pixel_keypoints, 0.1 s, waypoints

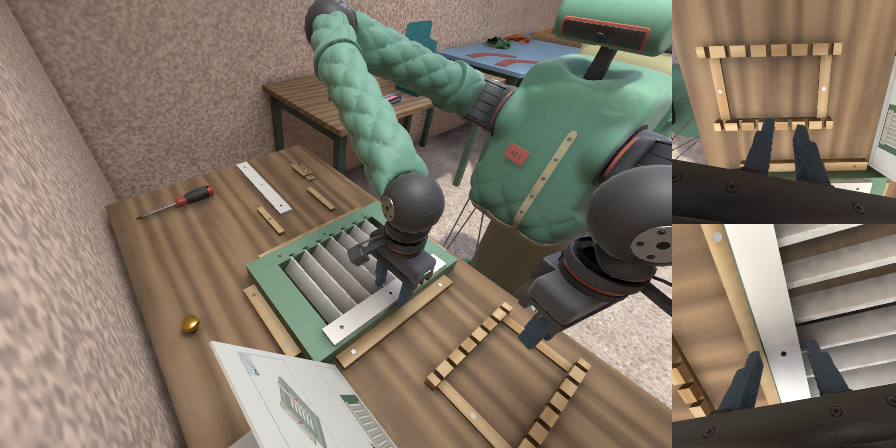R 106 125 580, -3 75 66, -61 -54 58, 48. L 271 147 408, -3 74 67, -92 24 -31, 22. Camera 532, 3 -75 -67

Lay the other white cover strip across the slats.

R568510460570600463544564467 L752578500688670500710654500
